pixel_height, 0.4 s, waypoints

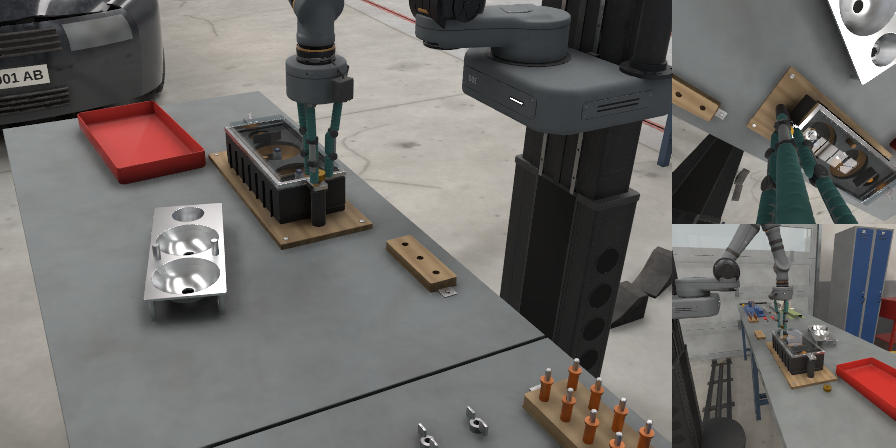R -35 549 1198, -1 100 0, -96 -1 -27, 25. Base. Camera 667, 0 48 88, 100 0 0

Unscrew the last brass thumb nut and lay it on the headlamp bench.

R316169120500390500491 B500500500
